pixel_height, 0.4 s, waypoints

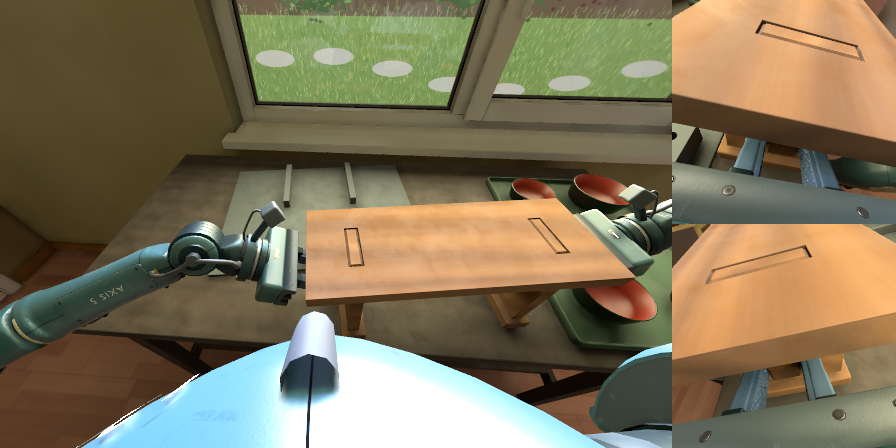R 352 369 249, -90 43 -7, -7 0 100, 30. L -3 369 223, 89 46 7, 8 0 -100, 30. Base. Camera 478, 0 74 68, 100 0 0

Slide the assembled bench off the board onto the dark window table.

R535264101500500499471 L335276102500500498470 B500500500
